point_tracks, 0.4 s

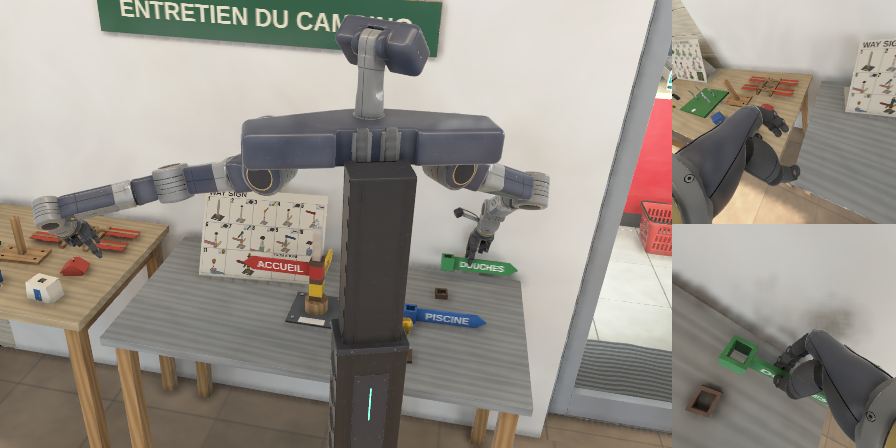R 450 121 2106, -20 94 27, 15 -25 96, 3, tips 15 35 124, 23 53 126, 7 54 125, -10 41 57, -22 42 51. L -656 64 1714, 35 71 61, 47 43 -77, 56, tips 15 -12 125, 24 -82 125, 6 -83 125, -10 -40 66, -21 -40 59. Base. Camera 1938, 3 -88 -48
0: (478.3, 225.4, 2.073)
1: (469.2, 260.1, 2.095)
2: (468.8, 258.0, 2.117)
3: (0.015, 0.035, 0.124)
4: (0.023, 0.053, 0.126)
5: (0.007, 0.054, 0.125)
6: (-0.010, 0.041, 0.057)
7: (-0.022, 0.042, 0.051)
10: (68.1, 214.8, 1.641)
11: (97.4, 252.8, 1.685)
12: (92.5, 240.0, 1.743)
13: (0.015, -0.012, 0.125)
14: (0.024, -0.082, 0.125)
15: (0.006, -0.083, 0.125)
16: (-0.010, -0.040, 0.066)
17: (-0.021, -0.040, 0.059)
base: (0.000, 0.000, 0.000)

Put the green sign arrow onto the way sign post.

0: (467.2, 221.2, 2.016)
1: (463.6, 257.8, 2.034)
2: (460.7, 256.0, 2.053)
3: (0.017, 0.050, 0.119)
4: (0.022, 0.043, 0.122)
5: (0.006, 0.047, 0.122)
6: (-0.010, 0.043, 0.056)
10: (67.9, 214.9, 1.640)
11: (97.2, 252.9, 1.685)
12: (92.4, 240.0, 1.743)
14: (0.024, -0.083, 0.125)
15: (0.006, -0.082, 0.125)
17: (-0.021, -0.039, 0.059)
